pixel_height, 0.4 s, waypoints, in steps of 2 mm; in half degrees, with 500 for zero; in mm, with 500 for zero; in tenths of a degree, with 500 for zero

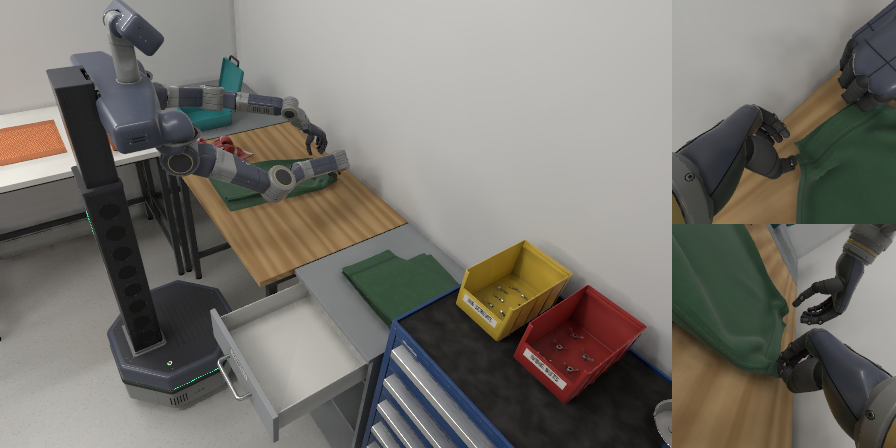R 70 1022 1553, 28 90 33, -46 -18 87, 0, tips 15 49 120, 22 59 126, 5 49 122, -13 50 122, -28 52 109. L -10 987 1681, 0 100 1, -90 0 -44, 30, tips 15 -24 125, 21 -70 125, 4 -70 125, -12 -70 122, -28 -72 110. Base. Camera 1857, 5 63 77, 100 -8 0

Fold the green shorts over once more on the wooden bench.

R333175418t505527483i498473488m500497498r500500500l500500500 L315153433501495502501t500500500i500500500m500500500r500500500l500500500 B500500500
